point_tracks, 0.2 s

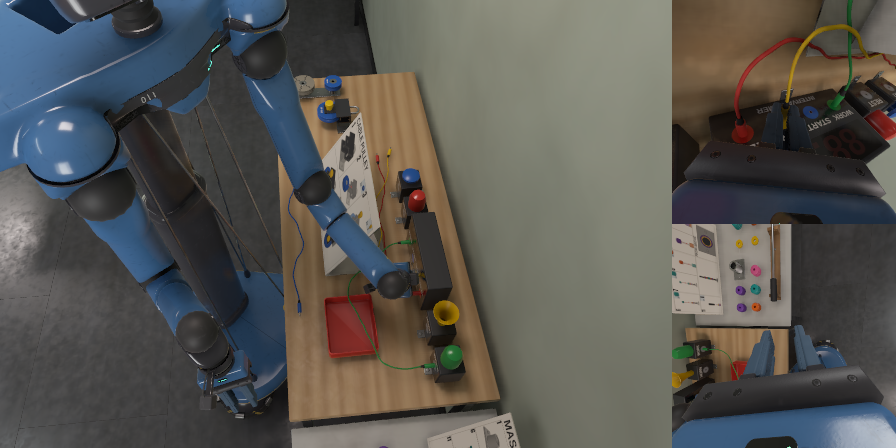R -192 368 1029, 27 77 58, -95 32 2, 30. L 212 155 1465, 31 1 95, -8 -100 4, 10. Base. Camera 1379, 0 -53 -85
0: (219.3, 365.0, 0.960)
1: (254.2, 396.2, 1.028)
2: (231.3, 403.7, 1.030)
10: (398.9, 279.5, 1.351)
11: (406.1, 270.3, 1.466)
12: (407.0, 280.6, 1.464)
base: (0.000, 0.000, 0.000)

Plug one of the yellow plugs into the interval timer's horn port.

0: (219.8, 364.9, 0.960)
1: (254.6, 396.2, 1.029)
2: (231.7, 403.7, 1.030)
10: (401.5, 279.1, 1.351)
11: (408.9, 271.6, 1.465)
12: (409.6, 278.5, 1.464)
